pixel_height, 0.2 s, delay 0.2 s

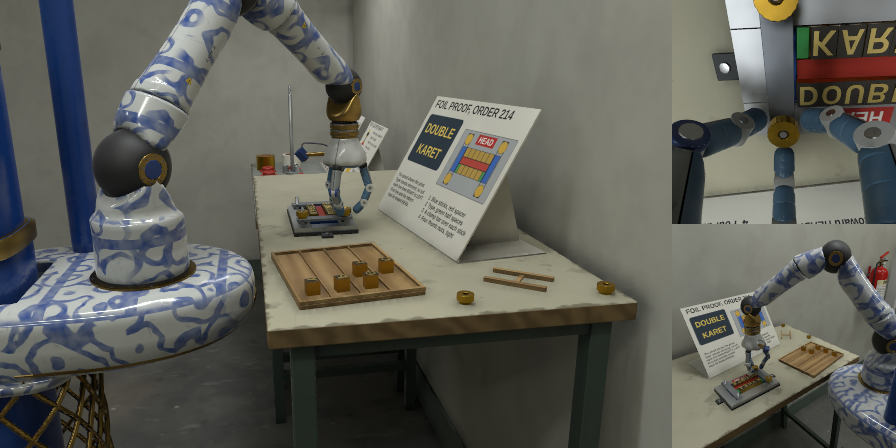R 14 309 1268, 0 100 -1, 41 1 91, 32, tips 0 -24 147, 20 12 146, -21 12 147. Base. Camera 359, 0 26 96, 100 2 0

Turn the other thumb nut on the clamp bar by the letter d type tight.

R344206050500396501499t500500500i500500500m500499500 B500500500
